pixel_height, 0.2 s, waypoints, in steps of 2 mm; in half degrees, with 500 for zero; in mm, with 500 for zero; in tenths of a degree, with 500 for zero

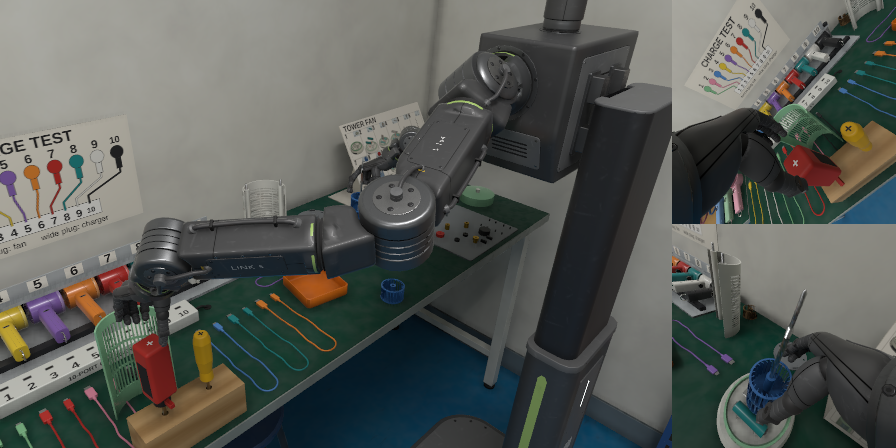R 93 637 1361, -22 92 -34, -84 0 54, 74, tips 13 -5 104, 20 82 105, 5 83 105, -9 34 56, -18 34 49. L -271 529 630, -6 100 -7, 67 -1 -75, 61, tips 13 -3 104, 18 -76 105, 4 -76 106, -10 -76 102, -23 -75 92. Base. Camera 1582, 1 48 88, 100 -2 0

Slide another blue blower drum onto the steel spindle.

R371180483500505500501t500500500i500500500m500500500r500500500l500500499 L151325526t501500500i501500500m500499500r500500500l500498499 B500500500
